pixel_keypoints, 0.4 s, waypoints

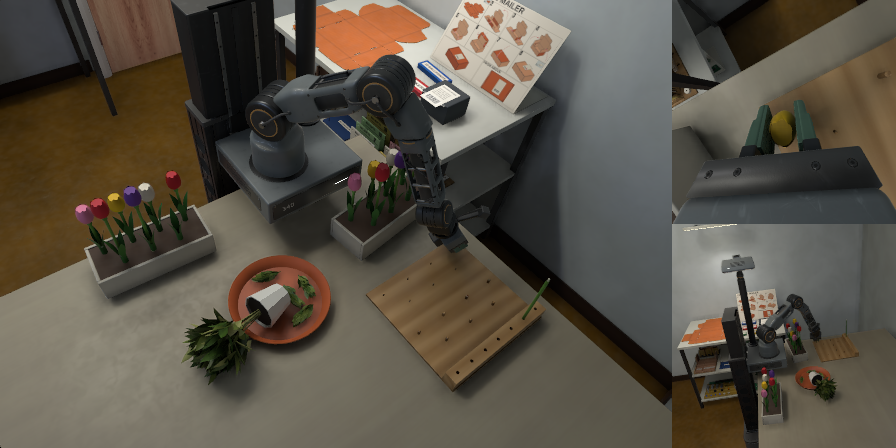R 327 47 1300, 49 40 78, 33 74 -58, 26. Base. Camera 1058, 5 -64 -77

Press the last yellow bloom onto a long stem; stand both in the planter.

R634481407651517397652535397 B500500500
